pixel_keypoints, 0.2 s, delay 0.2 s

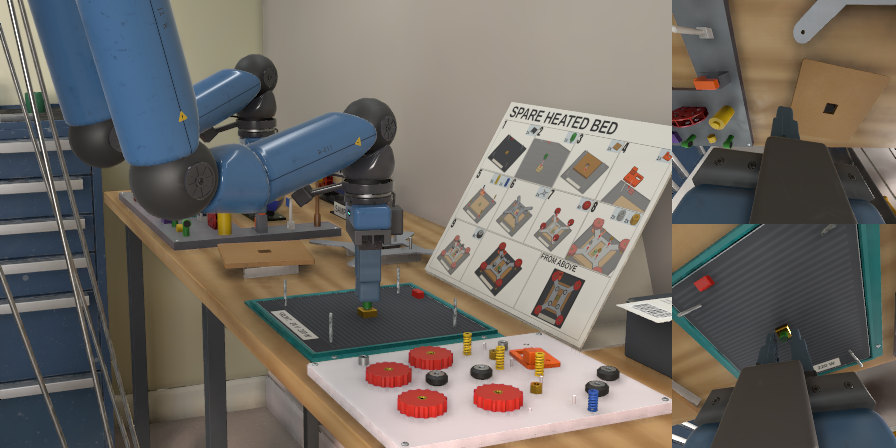R 43 90 1400, 1 98 20, 11 20 -97, 21. L -136 -31 1783, 0 98 21, 20 21 -96, 0. Base. Camera 405, 0 -98 -20

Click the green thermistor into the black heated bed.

R531464499529590492532595507 L420369500422474499421470501 B500500500
